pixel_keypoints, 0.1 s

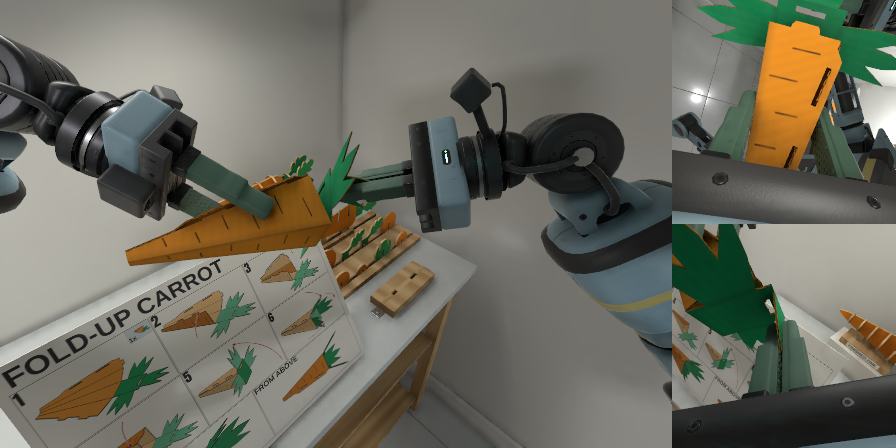R 16 -40 368, -94 13 32, 4 -87 49, 1. L -82 -7 309, 84 49 25, 47 -40 -79, 45. Base. Camera 1350, 0 -81 -59

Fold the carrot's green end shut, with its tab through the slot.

R609429465496457481497440476 L289387503422468516407505492 B500500500
